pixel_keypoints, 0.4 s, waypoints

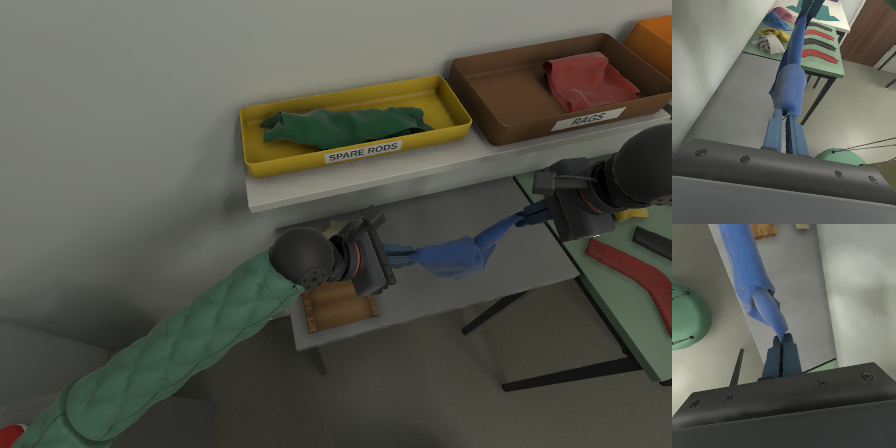R 323 -9 543, -19 27 94, -19 -95 23, 2. L 125 56 551, 82 4 57, 28 84 -47, 7. Base. Camera 748, -3 -52 -85

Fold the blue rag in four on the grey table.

R769445505698494500695480499 L507551498564557501560541496 B500500500
